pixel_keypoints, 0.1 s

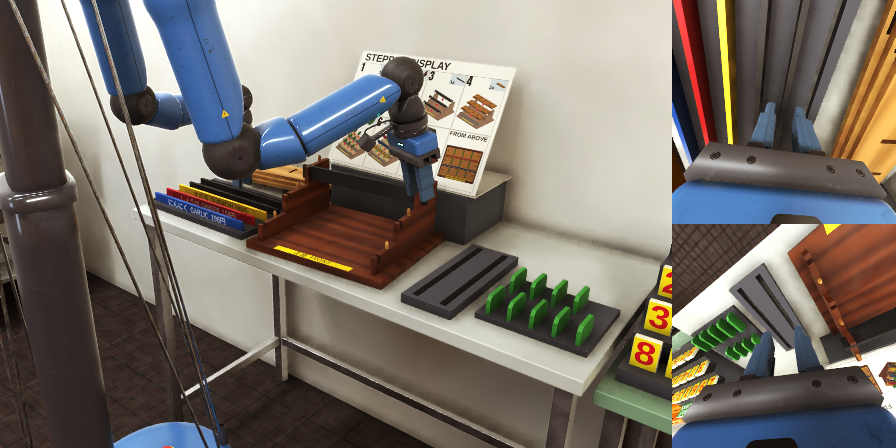R 160 -64 1244, 21 85 49, -51 -33 79, 30. L -252 -114 1754, 0 92 39, 63 -30 72, 26. Base. Camera 636, 0 -92 -39

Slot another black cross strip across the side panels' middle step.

R573363500 L404372500412433501400439501 B500500500
